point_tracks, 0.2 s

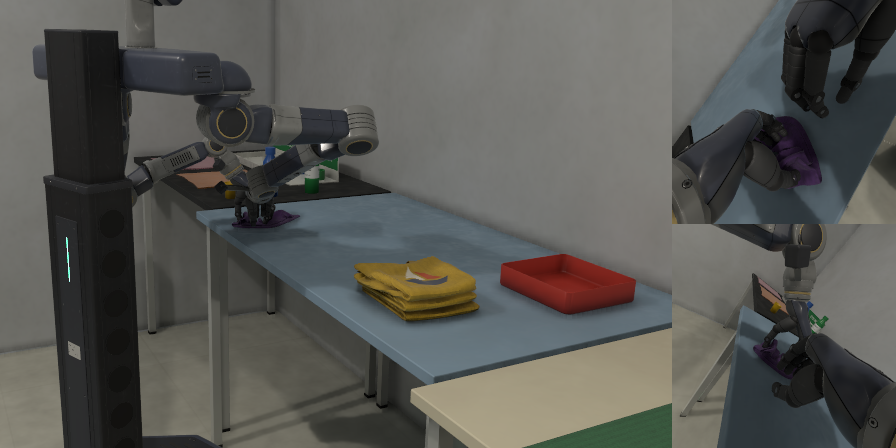R -227 -17 2105, -8 77 63, -12 -64 76, 20, tips 15 29 124, 21 64 125, 4 65 125, -13 65 122, -28 67 109. L -240 -14 2210, -5 97 25, -100 -5 -1, 56, tips 15 -12 125, 21 -84 125, 4 -83 125, -13 -83 122, -27 -82 109. Base. Camera 564, 2 -97 -25
0: (252.8, 181.5, 2.029)
1: (252.4, 221.4, 2.090)
2: (251.8, 212.2, 2.120)
3: (0.015, 0.029, 0.124)
4: (0.021, 0.064, 0.125)
5: (0.004, 0.065, 0.125)
6: (-0.013, 0.065, 0.122)
7: (-0.028, 0.067, 0.109)
10: (252.5, 177.2, 2.180)
11: (238.4, 217.5, 2.210)
12: (264.9, 218.8, 2.211)
13: (0.015, -0.012, 0.125)
14: (0.021, -0.084, 0.125)
15: (0.004, -0.083, 0.125)
16: (-0.013, -0.083, 0.122)
17: (-0.027, -0.082, 0.109)
base: (0.000, 0.000, 0.000)

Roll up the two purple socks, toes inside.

0: (252.8, 181.5, 2.029)
1: (252.5, 221.5, 2.090)
2: (251.9, 212.2, 2.120)
4: (0.021, 0.065, 0.126)
5: (0.004, 0.065, 0.126)
6: (-0.013, 0.065, 0.121)
7: (-0.028, 0.066, 0.110)
10: (255.6, 177.5, 2.180)
11: (240.5, 217.2, 2.209)
12: (265.0, 219.5, 2.211)
13: (0.015, -0.014, 0.125)
14: (0.021, -0.081, 0.125)
15: (0.004, -0.080, 0.125)
16: (-0.013, -0.079, 0.122)
17: (-0.027, -0.081, 0.109)
